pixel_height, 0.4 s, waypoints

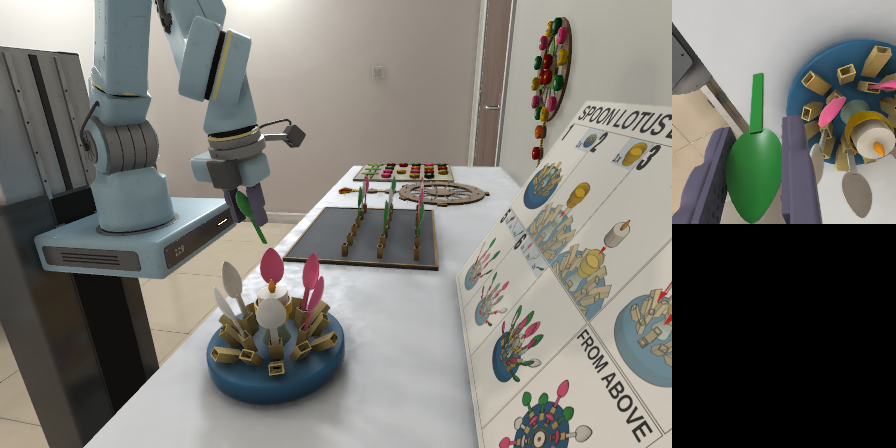R -114 156 490, 11 98 16, 86 -1 -51, 30. Camera 315, -1 33 94, 100 4 0

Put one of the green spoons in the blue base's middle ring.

R197252136511577487499
